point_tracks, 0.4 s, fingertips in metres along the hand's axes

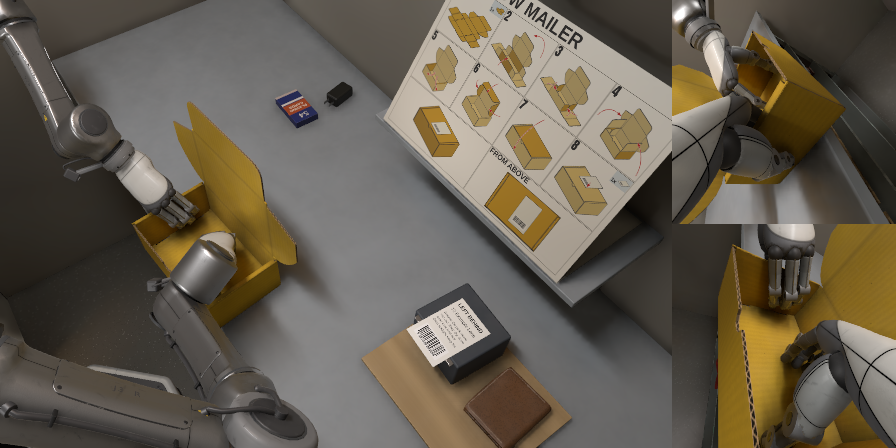R -224 100 1122, -1 58 81, -8 -81 58, 86, tips 10 -1 133, 25 101 136, 6 102 134, -11 103 131. L -319 -27 1194, 33 31 89, -65 -61 46, 5, tips 20 -57 132, 25 -78 135, 6 -78 135, -12 -78 131. Base. Camera 1772, -2 -58 -81
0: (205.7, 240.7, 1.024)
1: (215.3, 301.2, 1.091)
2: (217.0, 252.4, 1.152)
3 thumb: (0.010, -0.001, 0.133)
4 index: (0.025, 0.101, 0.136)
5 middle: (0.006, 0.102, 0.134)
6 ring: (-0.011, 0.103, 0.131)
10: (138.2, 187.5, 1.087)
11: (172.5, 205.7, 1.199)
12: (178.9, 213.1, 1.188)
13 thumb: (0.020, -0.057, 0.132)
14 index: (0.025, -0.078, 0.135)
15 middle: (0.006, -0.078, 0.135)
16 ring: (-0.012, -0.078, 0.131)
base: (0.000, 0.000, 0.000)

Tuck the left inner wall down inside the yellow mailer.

0: (207.2, 244.8, 1.032)
1: (216.1, 304.7, 1.098)
2: (217.8, 256.9, 1.159)
3 thumb: (0.010, 0.001, 0.134)
4 index: (0.025, 0.102, 0.136)
5 middle: (0.006, 0.102, 0.135)
10: (132.4, 197.9, 1.099)
11: (176.8, 206.1, 1.206)
12: (182.0, 211.9, 1.196)
13 thumb: (0.016, -0.066, 0.127)
14 index: (0.024, -0.073, 0.134)
15 middle: (0.006, -0.074, 0.133)
16 ring: (-0.012, -0.075, 0.130)
